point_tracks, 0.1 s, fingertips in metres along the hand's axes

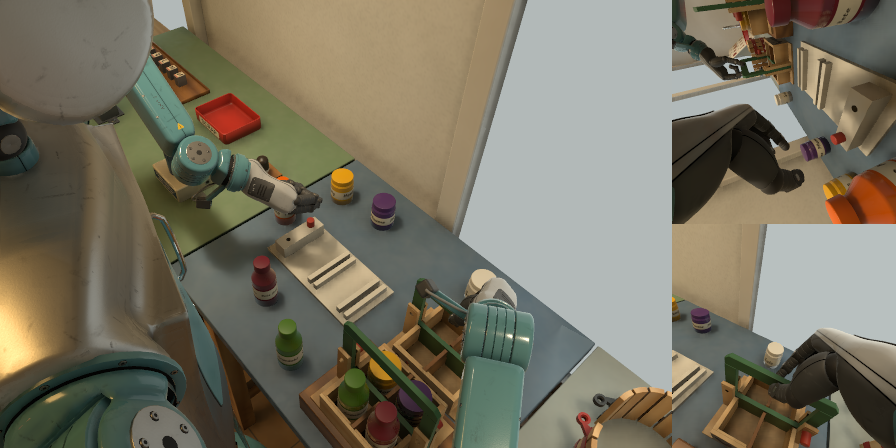R 187 134 787, -28 38 88, 75 -49 45, 2, tips 15 35 124, 16 59 125, 6 44 74. L -53 -56 992, 57 -9 82, -73 -52 45, 21, tips 15 -20 124, 15 -69 126, 6 -44 74. Base. Camera 831, 1 -67 -75
0: (505.9, 291.3, 0.682)
1: (455.7, 316.6, 0.783)
2: (465.1, 308.4, 0.792)
3 thumb: (0.015, 0.035, 0.124)
4 index: (0.016, 0.059, 0.125)
5 middle: (0.006, 0.044, 0.074)
10: (263.5, 196.8, 0.894)
11: (299.3, 188.1, 1.001)
12: (314.7, 198.8, 0.983)
13 thumb: (0.015, -0.020, 0.124)
14 index: (0.015, -0.069, 0.126)
15 middle: (0.006, -0.044, 0.074)
base: (0.000, 0.000, 0.000)

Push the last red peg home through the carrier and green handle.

0: (505.9, 291.2, 0.681)
1: (456.0, 316.2, 0.783)
2: (464.7, 308.7, 0.792)
3 thumb: (0.015, 0.038, 0.124)
4 index: (0.016, 0.055, 0.125)
5 middle: (0.006, 0.043, 0.074)
10: (264.0, 201.5, 0.902)
11: (299.6, 192.5, 1.009)
12: (314.5, 202.9, 0.991)
13 thumb: (0.015, -0.020, 0.125)
14 index: (0.015, -0.069, 0.125)
